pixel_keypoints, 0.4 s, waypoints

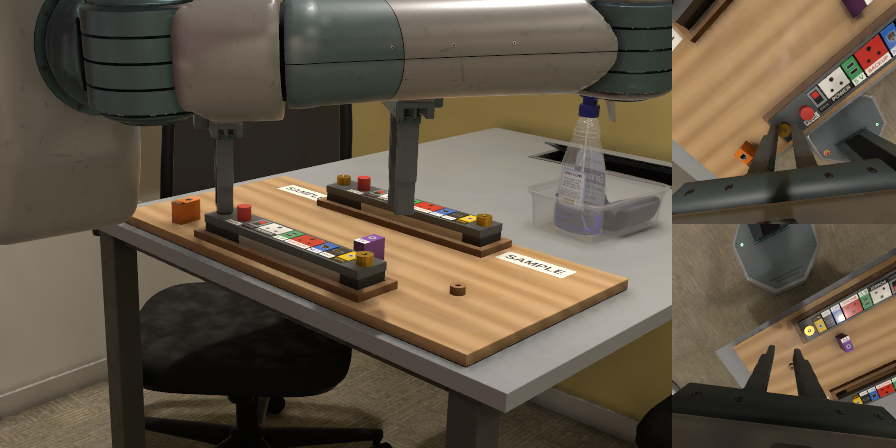R 83 -31 1191, -2 95 30, -11 -30 95, 34. L -178 -35 1481, -2 95 30, 21 30 -93, 24. Camera 497, 2 -95 -30

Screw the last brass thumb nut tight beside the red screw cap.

R568325500 L387355500390470502387461498
